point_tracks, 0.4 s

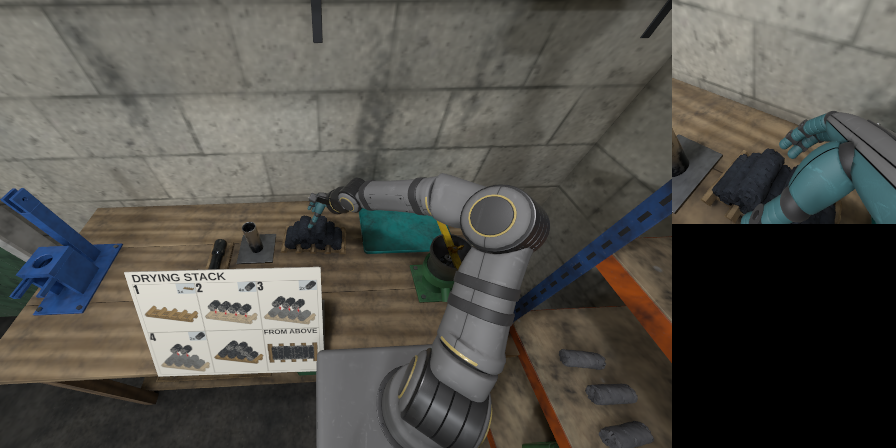R -73 -24 779, -55 63 55, -5 -68 74, 67, tips 13 -3 105, 18 77 105, 3 77 105. Base. Head -3 50. Camera 761, 0 -64 -77
0: (332.2, 186.3, 0.713)
1: (309.9, 224.9, 0.747)
2: (310.6, 205.7, 0.811)
3: (0.013, -0.003, 0.105)
4: (0.018, 0.077, 0.105)
5: (0.003, 0.077, 0.105)
base: (0.000, 0.000, 0.000)
head: (-0.051, 0.872)

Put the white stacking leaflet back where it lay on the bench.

0: (291.2, 184.7, 0.639)
1: (278.3, 232.6, 0.660)
2: (280.9, 220.4, 0.719)
3: (0.013, 0.008, 0.105)
4: (0.018, 0.067, 0.105)
5: (0.003, 0.069, 0.105)
head: (-0.050, 0.871)
